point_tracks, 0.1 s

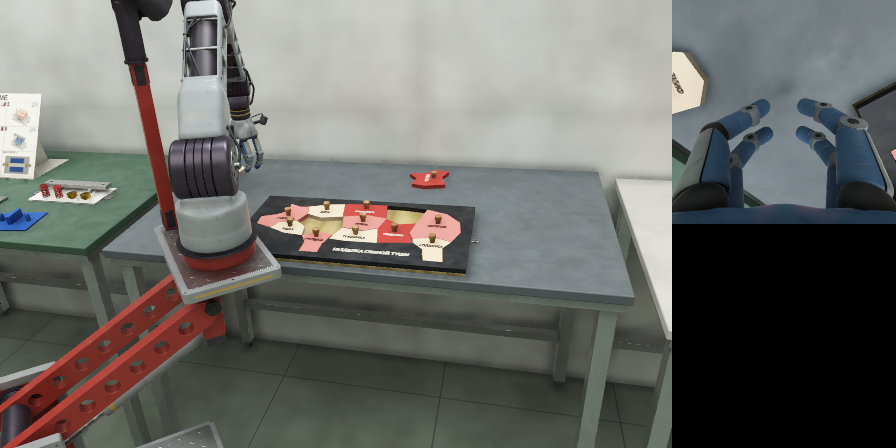R -274 -185 1856, 7 89 45, 67 29 -68, 29, tips 19 -23 147, 18 23 147, -18 22 147, -18 -22 147. Base. Camera 739, -6 -89 -45
0: (241.3, 126.0, 1.802)
1: (242.1, 161.6, 1.873)
2: (251.2, 165.1, 1.839)
3: (0.019, -0.023, 0.147)
4: (0.018, 0.023, 0.147)
5: (-0.018, 0.022, 0.147)
6: (-0.018, -0.022, 0.147)
base: (0.000, 0.000, 0.000)

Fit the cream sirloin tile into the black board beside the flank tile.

0: (230.4, 121.6, 1.851)
1: (230.9, 156.4, 1.921)
2: (240.8, 159.5, 1.891)
